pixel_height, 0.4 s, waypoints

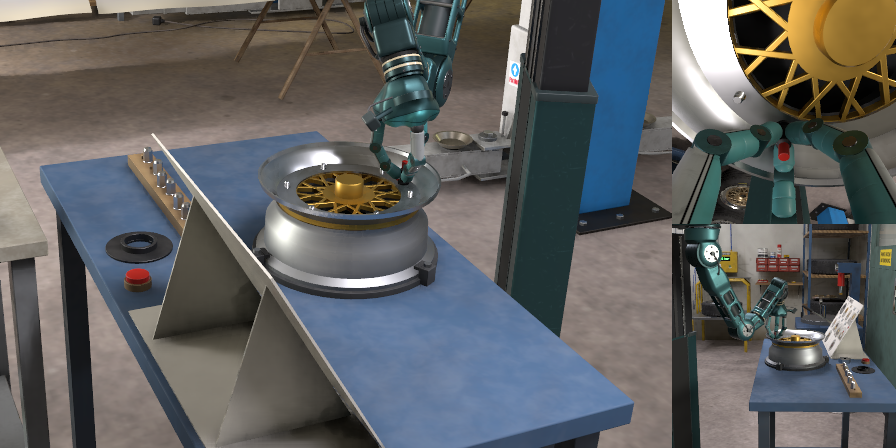R 137 685 1608, 4 99 9, -38 -7 92, 6, tips 0 -11 151, 9 5 151, -11 6 152. Base. Camera 813, 2 44 90, 100 -4 0

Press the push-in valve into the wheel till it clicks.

R402174121500500500531t499530479i465481467m537476464 B500500500
